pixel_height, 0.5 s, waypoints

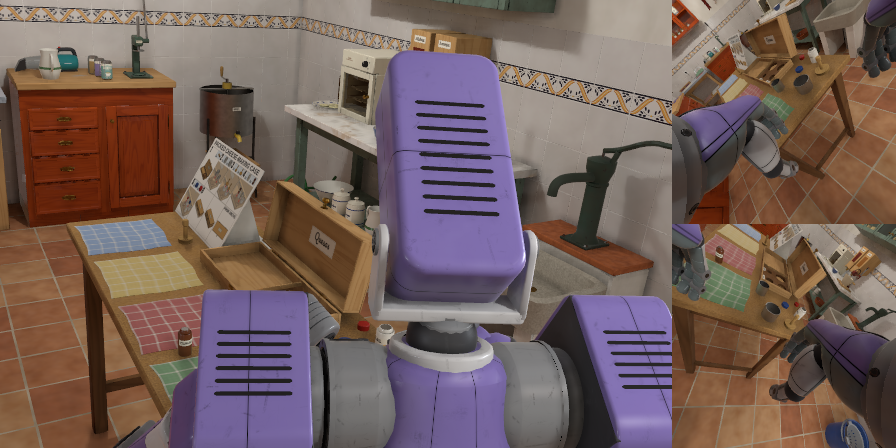R 180 685 1001, 0 100 0, -11 0 99, 48, tips 15 16 124, 21 78 125, 4 78 125, -12 79 122. L 1 684 980, 0 100 0, 12 0 -99, 48, tips 14 -15 124, 21 -78 126, 4 -78 125, -12 -79 122. Base. Camera 877, 3 35 93, 100 -8 0

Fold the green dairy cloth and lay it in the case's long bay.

R409395192500500500500t500500500i500500500m500500500r500500500 L304395193500500500501t500500500i500500500m500500500r500500500 B508584419
